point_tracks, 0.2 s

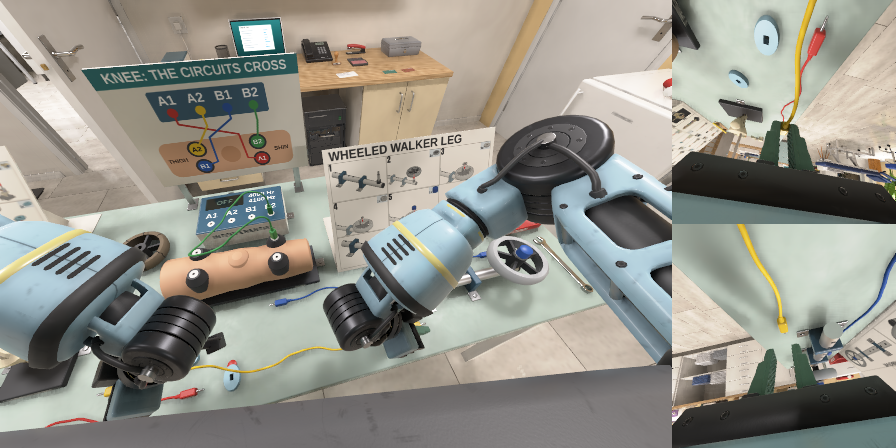R 168 198 490, 69 31 65, -25 -75 62, 23. L -331 252 374, -68 58 44, 24 75 -62, 12. Base. Head -5 50. Camera 557, 0 -64 -77
0: (384.9, 318.1, 0.412)
1: (423.0, 332.0, 0.477)
2: (413.3, 311.0, 0.503)
10: (147.2, 360.5, 0.321)
11: (117.2, 398.5, 0.364)
12: (123.5, 374.5, 0.384)
base: (0.000, 0.000, 0.000)
head: (-0.085, 0.871)

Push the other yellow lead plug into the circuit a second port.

0: (385.2, 318.1, 0.411)
1: (423.2, 331.9, 0.477)
2: (413.4, 310.9, 0.503)
10: (147.5, 360.4, 0.321)
11: (118.7, 393.8, 0.368)
12: (122.6, 378.7, 0.380)
